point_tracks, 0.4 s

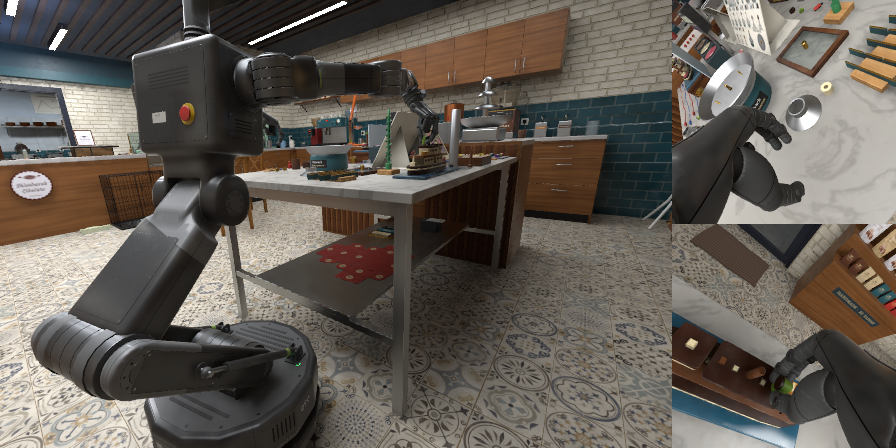R 337 -317 1086, -5 94 34, 71 27 -65, 9, tips 15 33 124, 25 54 126, 6 59 125, -10 43 56, -22 42 51. L -275 -347 1222, 4 96 27, -87 17 -46, 48, tips 15 -15 125, 24 -78 126, 6 -78 126, -9 -40 66, -21 -39 59. Base. Camera 934, -4 -96 -27
0: (429.6, 104.8, 1.045)
1: (420.9, 138.8, 1.095)
2: (427.8, 139.4, 1.076)
3: (0.015, 0.033, 0.124)
4: (0.025, 0.054, 0.126)
5: (0.006, 0.059, 0.125)
6: (-0.010, 0.043, 0.056)
7: (-0.022, 0.042, 0.051)
10: (267.1, 111.1, 1.189)
11: (262.2, 141.5, 1.206)
12: (277.9, 140.9, 1.237)
13: (0.015, -0.015, 0.125)
14: (0.024, -0.078, 0.126)
15: (0.006, -0.078, 0.126)
16: (-0.009, -0.040, 0.066)
17: (-0.021, -0.039, 0.059)
base: (0.000, 0.000, 0.000)

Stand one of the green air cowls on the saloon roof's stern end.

0: (429.5, 106.4, 1.047)
1: (421.8, 140.4, 1.094)
2: (426.6, 140.8, 1.081)
3: (0.016, 0.042, 0.122)
4: (0.024, 0.050, 0.125)
5: (0.006, 0.053, 0.123)
7: (-0.021, 0.042, 0.051)
10: (267.2, 111.1, 1.189)
11: (262.3, 141.6, 1.206)
12: (277.9, 141.0, 1.238)
